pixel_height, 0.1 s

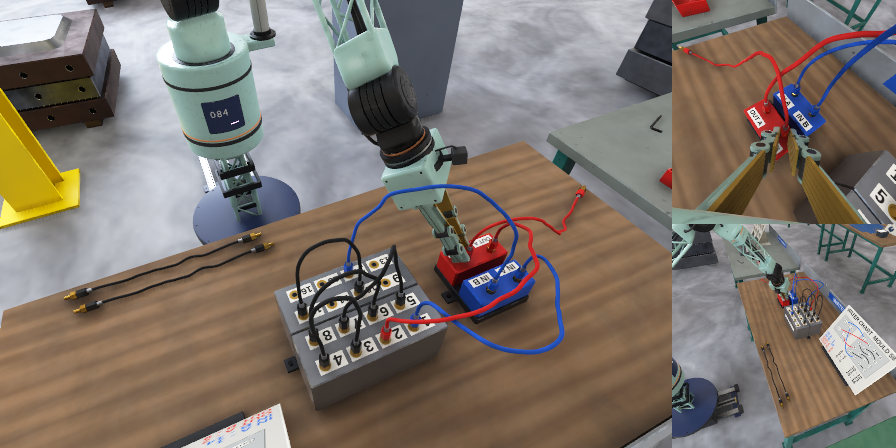R 227 615 498, 48 86 -18, -33 -1 -94, 16. Base. Camera 721, -2 73 68, 100 3 0

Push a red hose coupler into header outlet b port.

R458243116500500501484 B500500500
